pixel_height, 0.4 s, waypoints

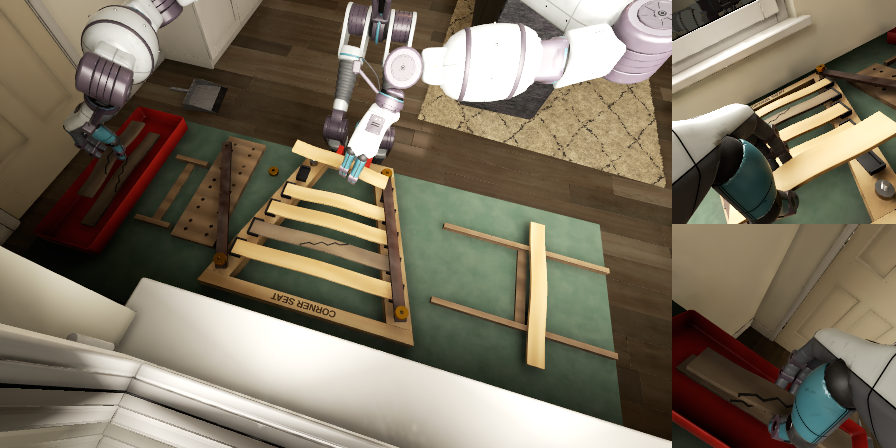R -564 674 570, 0 100 0, -98 0 22, 32, tips 21 32 153, 34 84 155, 9 84 155. L 66 664 536, -16 99 5, 33 1 94, 32, tips 21 -33 153, 34 -85 154, 9 -85 154. Base. Camera 789, 3 88 48, 100 -3 0

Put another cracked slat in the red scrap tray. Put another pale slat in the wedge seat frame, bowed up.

R106158088500506501485t503528492i498485496m499487496 L344169090500512501485t502476493i498511497m499512496 B500500500
